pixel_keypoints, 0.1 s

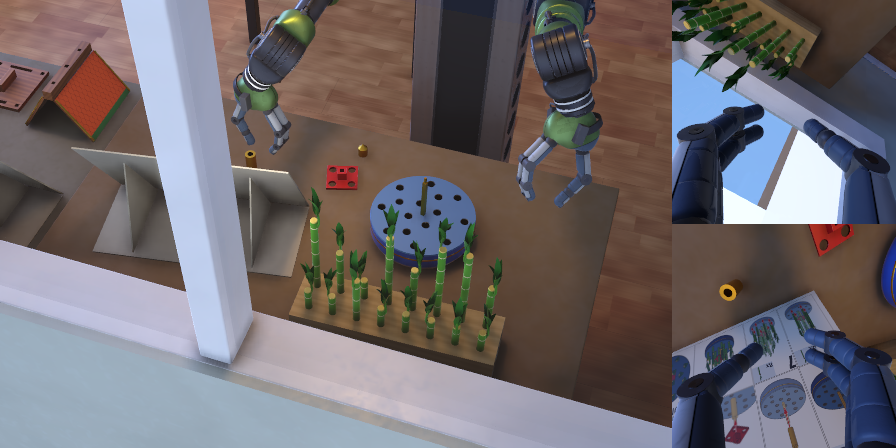R -148 -168 2022, 8 76 64, 89 24 -40, 42, tips 0 -30 146, 12 29 147, -12 29 147. L 344 -50 1639, -31 89 34, 94 24 23, 40, tips 0 29 145, 12 -28 147, -12 -28 147. Base. Camera 1602, -2 -65 -76

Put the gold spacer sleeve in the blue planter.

R410308527402368530431381532t500500500i500500500m500500500 L735353500723460500691446500t500500500i500501500m500501500 B500500500
